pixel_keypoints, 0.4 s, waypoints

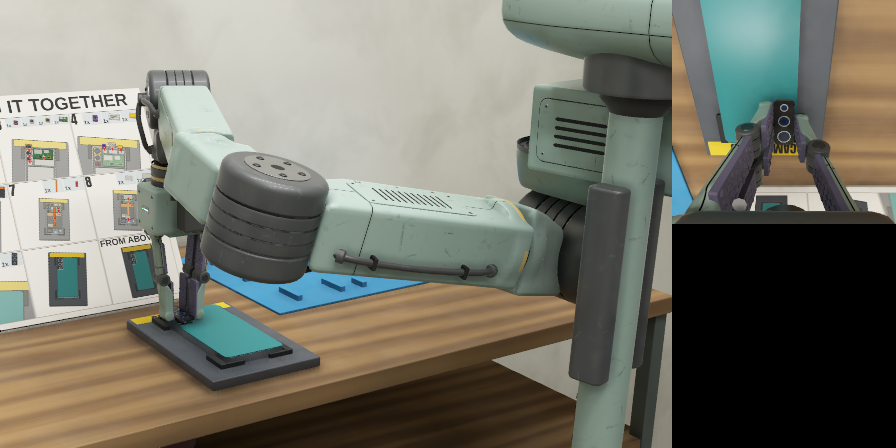R -189 94 1296, -3 97 26, -82 12 -56, 19. Base. Camera 477, 3 -97 -26

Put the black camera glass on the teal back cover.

R343473501356613499331620501 B500500500
